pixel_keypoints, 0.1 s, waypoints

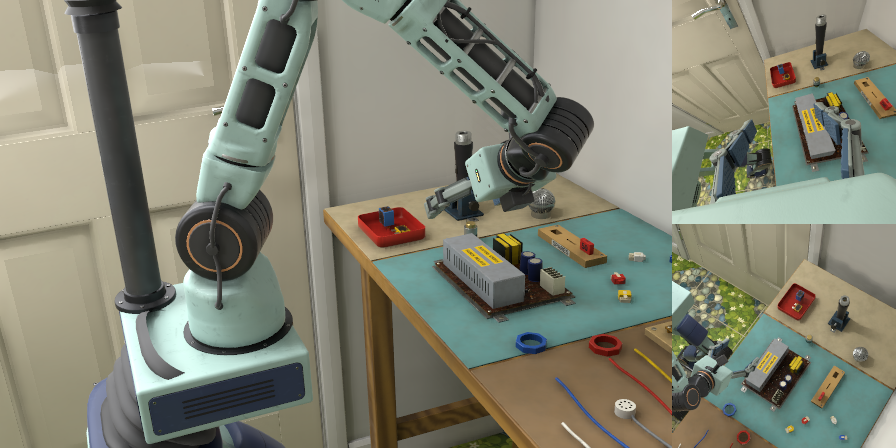R 196 -33 1210, -23 25 94, 94 -18 28, 100. Base. Camera 652, -6 -91 -40

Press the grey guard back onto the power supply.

done
